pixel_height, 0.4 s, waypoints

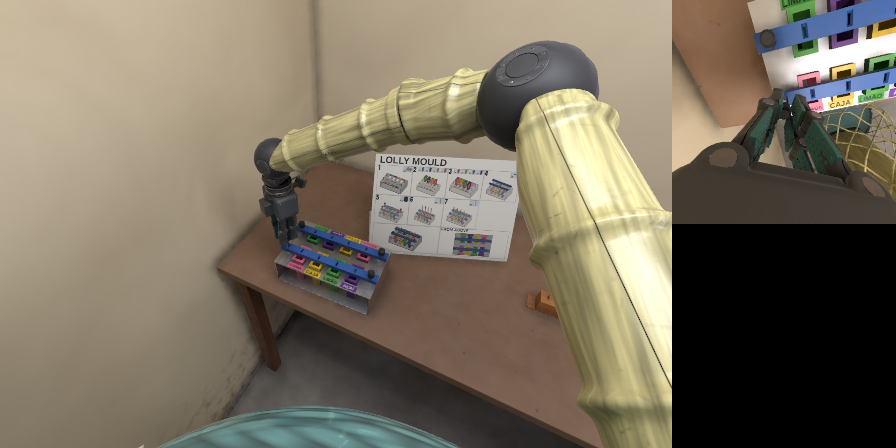R -133 619 587, -1 100 0, 58 0 -82, 13. Base. Camera 778, 0 71 71, 100 0 0

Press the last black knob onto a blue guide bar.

R285233154500500500494 B500500500
